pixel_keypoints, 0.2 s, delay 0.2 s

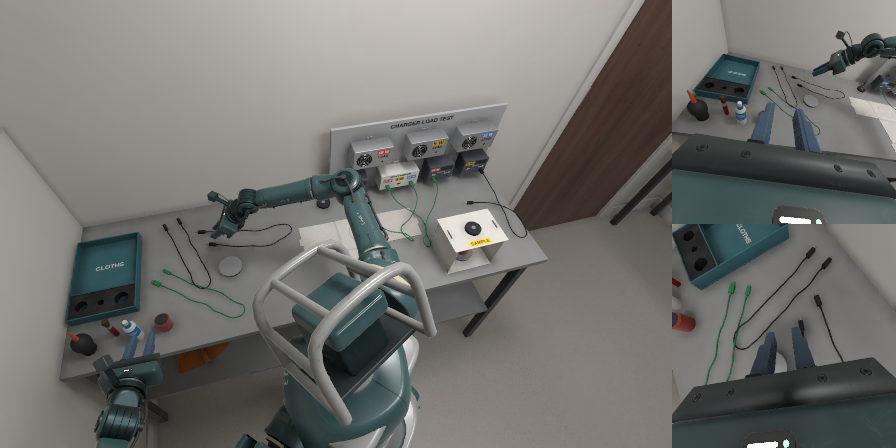R -395 25 1242, -66 44 61, 4 -79 61, 22. L -445 267 871, -22 -48 85, 97 -16 16, 27. Base. Camera 1139, 3 -61 -79

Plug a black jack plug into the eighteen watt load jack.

R399487514 L295736500 B500500500
